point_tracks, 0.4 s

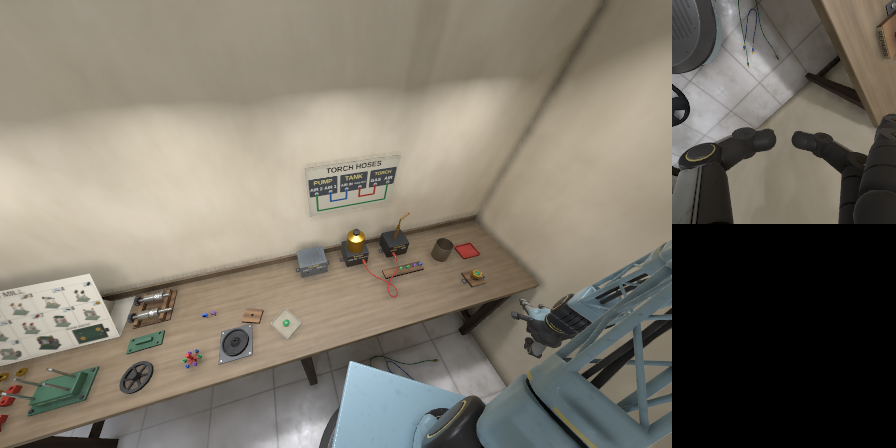R 710 411 825, 19 60 78, 47 -75 46, 18, tips 0 -22 158, 30 123 158, 0 20 160, -30 124 157. Base. Head 15 45. Camera 1823, 0 -71 -71
0: (545.3, 327.0, 0.732)
1: (527.4, 339.8, 0.816)
2: (528.1, 329.6, 0.834)
3: (0.000, -0.022, 0.158)
4: (0.030, 0.123, 0.158)
5: (0.000, 0.020, 0.160)
6: (-0.030, 0.124, 0.157)
base: (0.000, 0.000, 0.000)
head: (0.269, 0.785)

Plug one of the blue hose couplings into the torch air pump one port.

0: (537.2, 331.6, 0.762)
1: (520.7, 343.5, 0.846)
2: (521.5, 333.6, 0.864)
4: (0.030, 0.125, 0.157)
